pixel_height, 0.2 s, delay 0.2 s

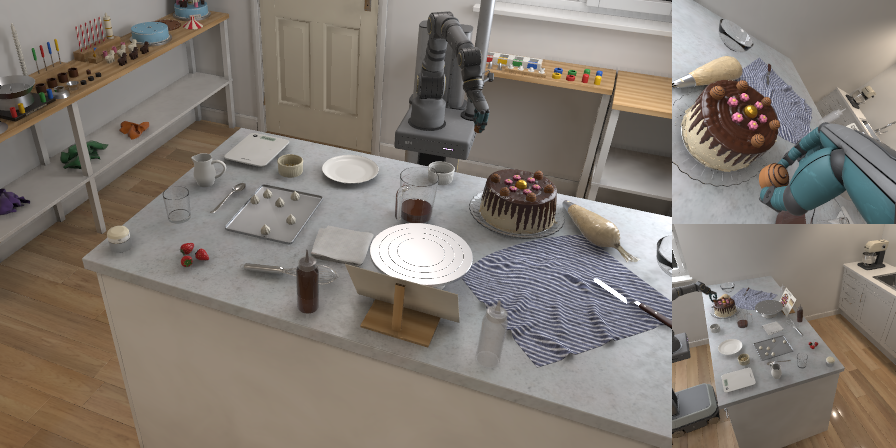R 463 915 1875, 0 100 0, 22 0 -98, 13, tips 13 21 105, 12 56 105, 5 37 54. Base. Camera 1162, 1 57 82, 100 -1 0

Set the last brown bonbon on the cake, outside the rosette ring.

R478126247500500500487t501507499i501493499m500500500 B516583480
